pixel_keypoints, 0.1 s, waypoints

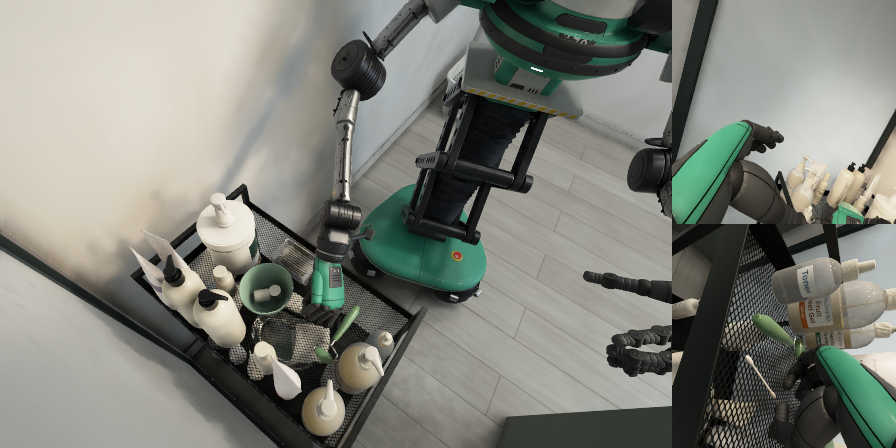R -57 184 677, -60 60 53, 38 80 -47, 6, tips 17 32 106, 18 62 108, 7 43 74, -10 40 66, -21 39 60. L 349 107 412, -93 -5 37, 33 -53 78, 96, tips 15 12 123, 21 -106 124, 4 -106 125, -13 -107 122, -28 -104 102. Camera 1382, 10 -54 -84

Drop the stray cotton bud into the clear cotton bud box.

R506588516470620516475641511t500499499i500500500m500500499r500500499l501500500 L879646500
